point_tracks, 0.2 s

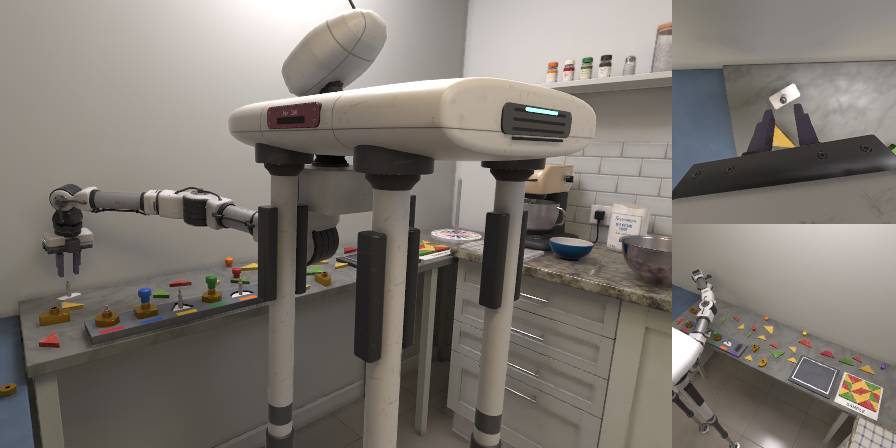R -774 136 1182, -20 93 32, 63 -13 76, 28. Base. Camera 1320, 2 -98 -19
0: (67.0, 231.8, 1.144)
1: (58.0, 271.8, 1.164)
2: (76.7, 268.3, 1.201)
base: (0.000, 0.000, 0.000)

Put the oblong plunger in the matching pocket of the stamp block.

0: (66.9, 233.8, 1.155)
1: (56.9, 273.2, 1.174)
2: (74.9, 269.4, 1.212)
